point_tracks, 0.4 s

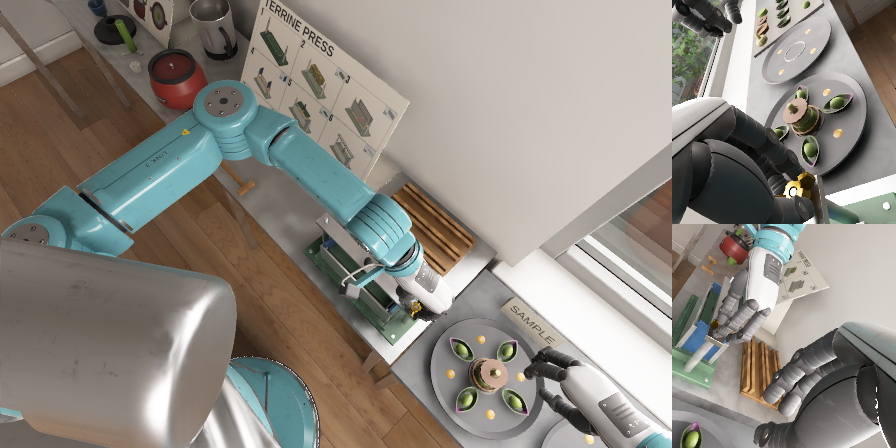R 291 224 545, -13 19 97, -36 -92 14, 17, tips 15 31 125, 24 62 126, 6 63 125. L 140 143 671, -2 44 90, -89 -41 18, 10, tips 16 -32 124, 24 -57 126, 6 -57 125. Base. Camera 788, 2 -44 -90
0: (611.3, 404.9, 0.429)
1: (547.1, 395.1, 0.543)
2: (535.8, 369.8, 0.548)
3: (0.015, 0.031, 0.125)
4: (0.024, 0.062, 0.126)
5: (0.006, 0.063, 0.125)
10: (432.8, 285.2, 0.563)
11: (407.9, 301.8, 0.674)
12: (423.9, 309.5, 0.668)
13: (0.016, -0.032, 0.124)
14: (0.024, -0.057, 0.126)
15: (0.006, -0.057, 0.125)
base: (0.000, 0.000, 0.000)

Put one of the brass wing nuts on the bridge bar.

0: (611.4, 404.8, 0.429)
1: (547.2, 395.2, 0.543)
2: (535.8, 369.5, 0.548)
10: (432.6, 285.1, 0.564)
11: (405.4, 300.6, 0.676)
12: (426.1, 310.7, 0.668)
13: (0.017, -0.027, 0.124)
14: (0.024, -0.063, 0.126)
15: (0.006, -0.063, 0.125)
